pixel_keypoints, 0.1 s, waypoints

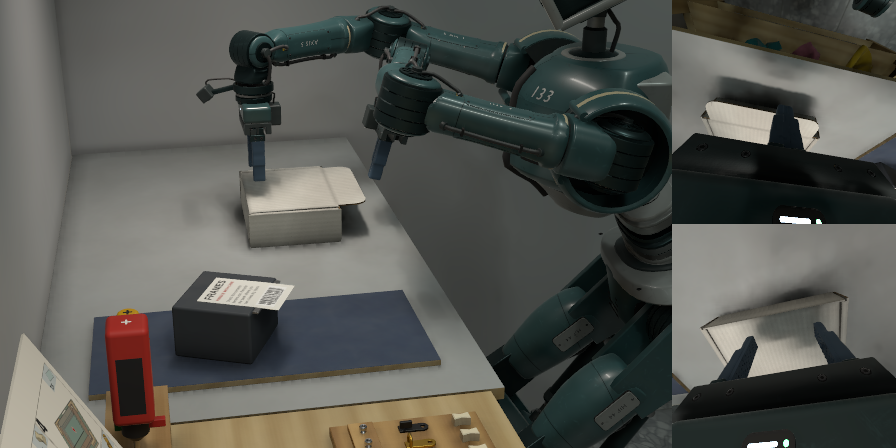R -141 -101 1872, 1 94 34, -17 -34 93, 80. L 70 -92 1861, -26 91 33, 15 37 -92, 0. Base. Camera 1505, -1 -93 -38

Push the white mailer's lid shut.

R419309511425419501420398512 L549318506533417505531410507
